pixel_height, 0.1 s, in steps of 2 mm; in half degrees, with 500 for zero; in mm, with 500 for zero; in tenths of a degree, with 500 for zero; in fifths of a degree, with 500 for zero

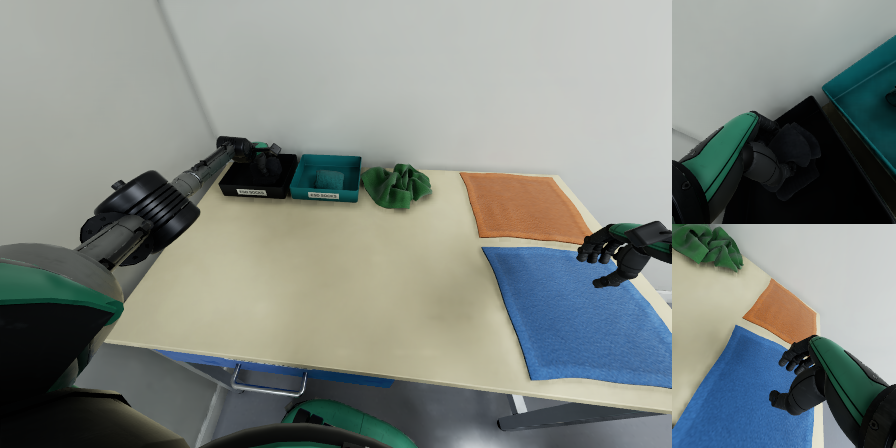R 464 399 245, 0 100 -1, 26 1 96, 41, tips 15 19 124, 21 75 126, 4 75 125, -13 75 122, -27 77 109. L -257 480 721, 0 97 23, -4 23 -97, 22, tips 15 -28 125, 21 -65 125, 4 -64 125, -13 -60 122, -28 -60 109. Base. Head 20 42. Camera 1328, -2 73 68, 100 3 0

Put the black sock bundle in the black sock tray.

R593268465500500500499t500500500m500500500r500500500l500500499 L266169423496500500496t500497499i500503500m500501500r500501500l500499500 B500500500
